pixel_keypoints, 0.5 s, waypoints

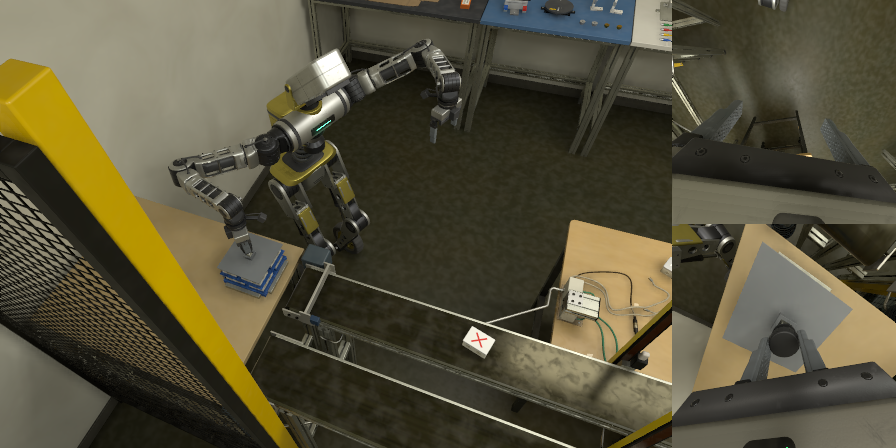R -310 71 1625, 8 60 80, 36 73 -58, 38. L 389 -338 1712, 8 60 80, 71 -60 37, 110. Base. Camera 1456, -8 -60 -80

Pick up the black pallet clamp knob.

R401501506408524503412540507 L609320500 B500500500
